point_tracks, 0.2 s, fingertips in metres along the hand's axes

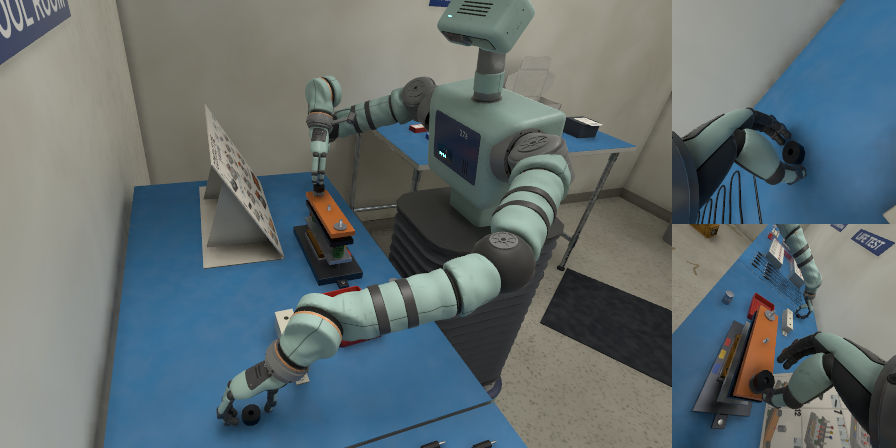R -41 -120 1002, -8 84 53, -9 52 -85, 39, tips 13 13 104, 20 65 105, 6 66 106. L -134 296 638, -7 84 53, 94 -12 32, 40, tips 13 -13 104, 20 -66 105, 6 -66 105. Base. Camera 619, 7 -84 -53
0: (321.3, 127.9, 0.938)
1: (319.8, 169.8, 1.027)
2: (316.7, 180.0, 0.976)
3 thumb: (0.013, 0.013, 0.104)
4 index: (0.020, 0.065, 0.105)
5 middle: (0.006, 0.066, 0.106)
10: (246.9, 360.0, 0.574)
11: (269.1, 405.0, 0.647)
12: (230.7, 415.4, 0.628)
13 thumb: (0.013, -0.013, 0.104)
14 index: (0.020, -0.066, 0.105)
15 middle: (0.006, -0.066, 0.105)
base: (0.000, 0.000, 0.000)

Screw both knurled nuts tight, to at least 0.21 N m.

0: (321.4, 127.9, 0.938)
1: (319.8, 169.8, 1.027)
2: (316.7, 180.0, 0.976)
3 thumb: (0.012, 0.013, 0.105)
10: (246.6, 362.8, 0.577)
11: (268.6, 407.4, 0.651)
12: (230.4, 417.8, 0.631)
